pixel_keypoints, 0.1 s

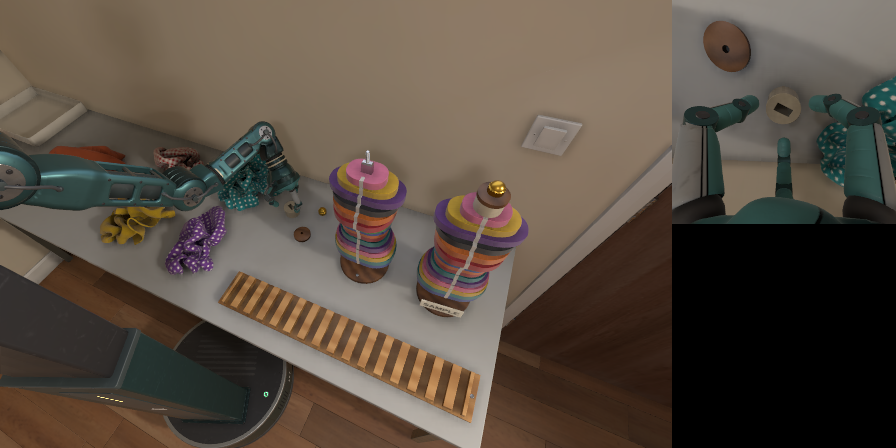R -155 -75 1076, 5 58 81, -64 -61 47, 68, tips 0 -42 153, 36 21 152, -37 21 153. Base. Camera 1692, -6 -57 -82

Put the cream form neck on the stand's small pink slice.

R446427501461477499444453503t500500500i500500500m500500500 B500500500
